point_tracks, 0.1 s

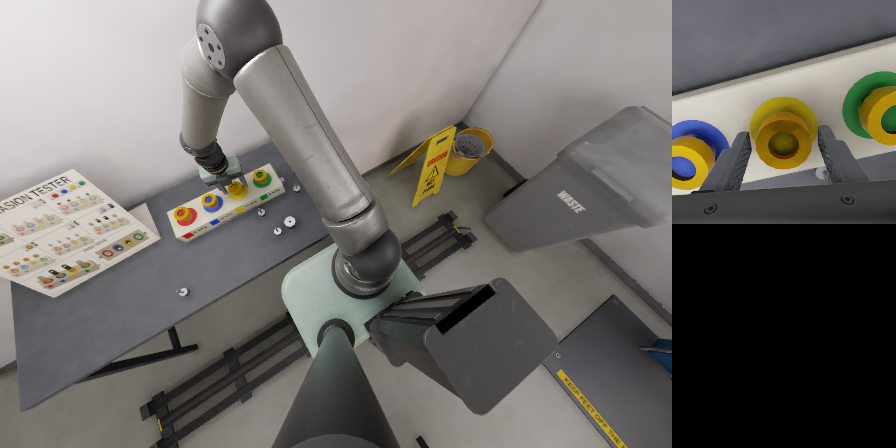R -347 -126 770, 0 37 93, 93 -35 14, 60. Base. Camera 754, 0 -37 -93
0: (216.9, 165.0, 0.658)
1: (222.4, 190.1, 0.764)
2: (245.4, 182.5, 0.776)
base: (0.000, 0.000, 0.000)

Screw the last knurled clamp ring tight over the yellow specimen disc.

0: (217.0, 165.0, 0.658)
1: (224.5, 193.8, 0.759)
2: (243.2, 179.0, 0.781)
